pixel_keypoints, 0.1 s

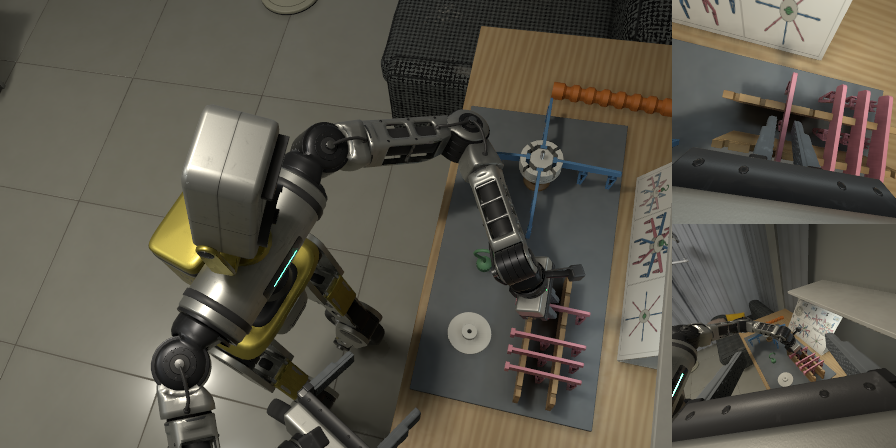R 57 222 924, 71 -55 45, 71 52 -48, 110. L 425 162 1355, 53 44 73, -26 90 -36, 22. Base. Camera 1443, -16 -41 -90

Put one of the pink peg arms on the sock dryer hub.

L693587500712628503713614497 B500500500
